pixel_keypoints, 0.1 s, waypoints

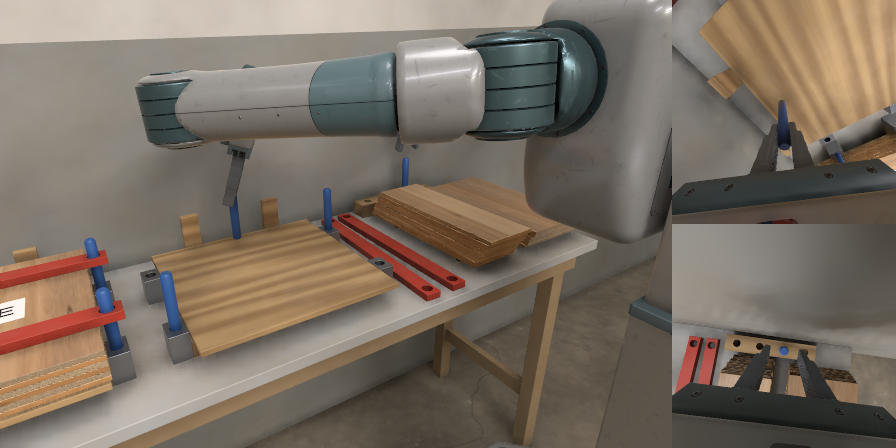R 215 -236 1394, -14 77 62, 86 -22 46, 50. L -241 -58 1054, -29 89 36, 8 39 -92, 19. Base. Camera 524, -2 -92 -39

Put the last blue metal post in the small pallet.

R579327501561384500579379500 L377393466366474470366469454 B500500500
